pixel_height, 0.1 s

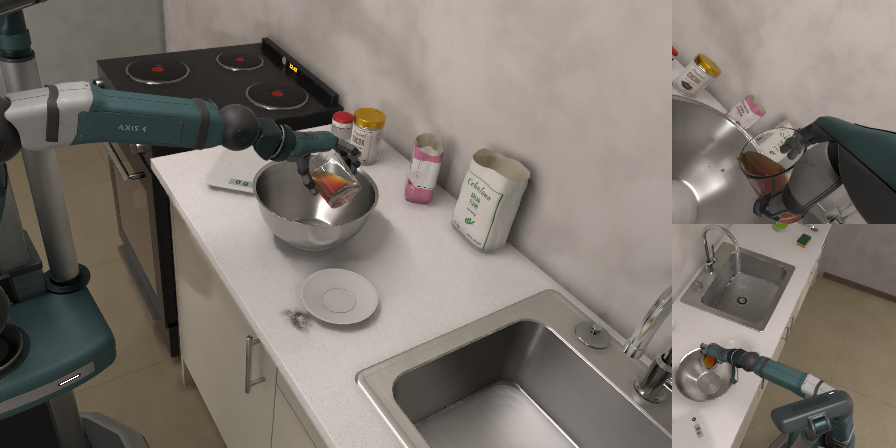R 59 612 952, 43 89 12, 78 -44 44, 67, tips 17 7 126, 21 90 127, 4 90 126. Camera 797, 7 60 79, 99 -11 0

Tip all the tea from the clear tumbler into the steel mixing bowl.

R330177183492495496485t501532496i499480500m500493499
